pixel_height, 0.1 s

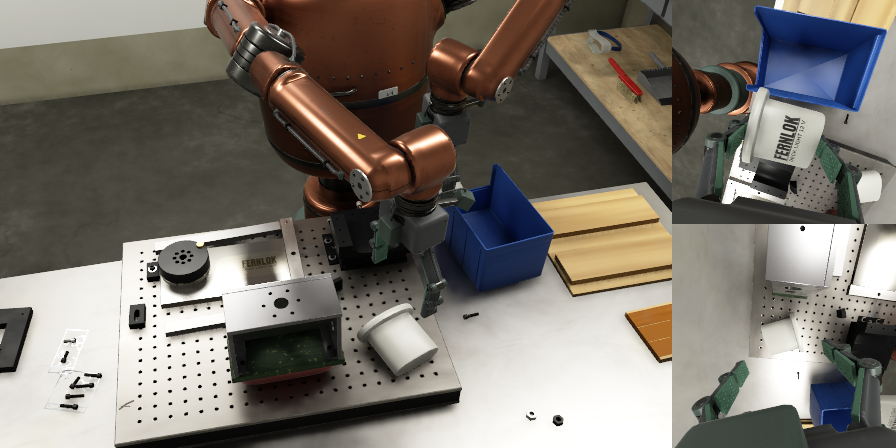R 100 875 824, -4 100 6, -54 -7 84, 122. L 186 907 1125, -2 100 6, 25 7 -97, 100. Camera 1061, -1 67 74, 100 1 0

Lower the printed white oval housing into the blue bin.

R404308117499498500500 L469175154505496500486
